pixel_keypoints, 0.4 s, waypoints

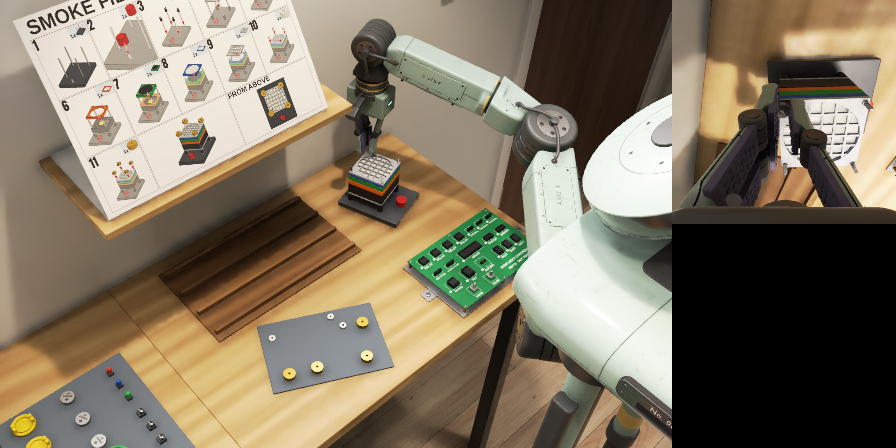R 69 -169 1631, -1 70 72, 85 38 -36, 7. Base. Camera 1164, 1 -70 -71

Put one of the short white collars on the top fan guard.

R534313503527380502536384504 B500500500
